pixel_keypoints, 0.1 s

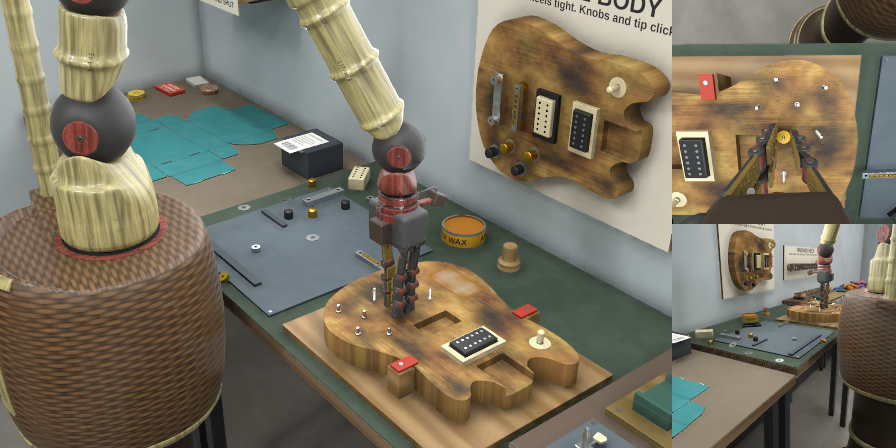R 101 127 1423, 2 88 47, -60 -37 71, 19. Base. Camera 1695, -2 -88 -47

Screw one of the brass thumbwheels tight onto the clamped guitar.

R560519501564625495554601506 B500500500
